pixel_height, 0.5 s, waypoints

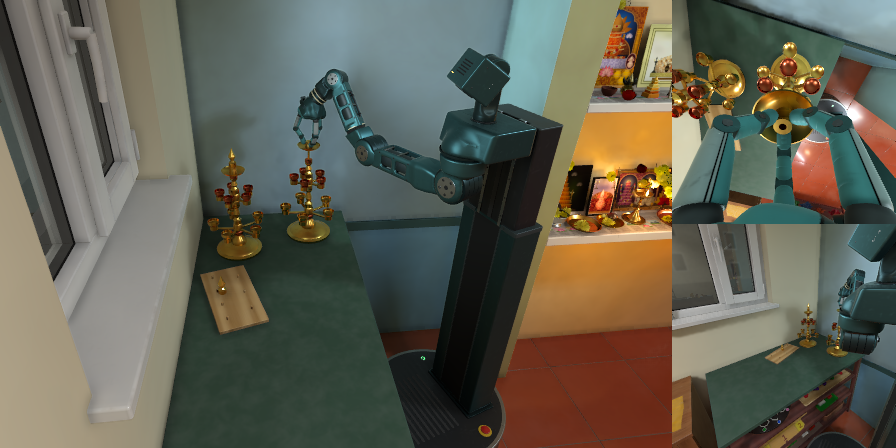R -76 637 1628, -9 100 2, 99 9 -12, 18, tips 0 -17 152, 15 8 151, -16 9 152. Base. Camera 1019, 2 51 86, 100 -3 0

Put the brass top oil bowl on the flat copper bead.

R308148352499500500485t500506498i496495497m506494497 B500500500
